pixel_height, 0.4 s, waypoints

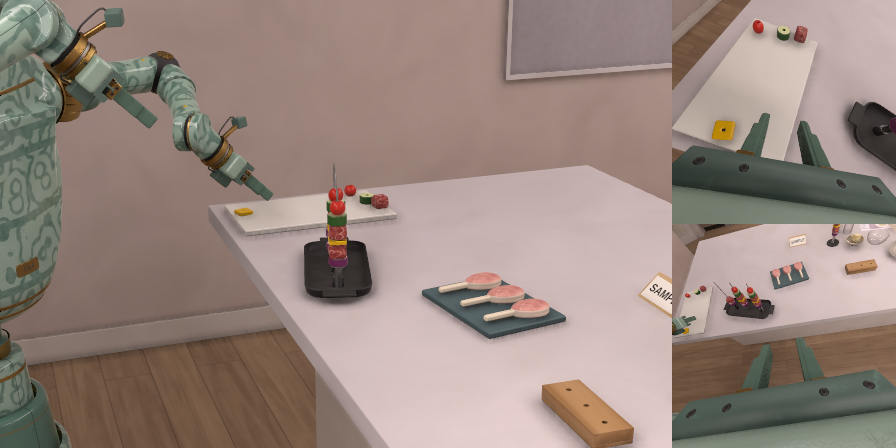R -293 343 1559, 66 70 27, 39 0 -92, 34. L -166 643 2163, 64 70 32, 46 0 -89, 40. Base. Camera 734, 0 32 95, 100 1 0

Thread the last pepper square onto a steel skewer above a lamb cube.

R143115391500500500500 L242193060501484500501 B500500500
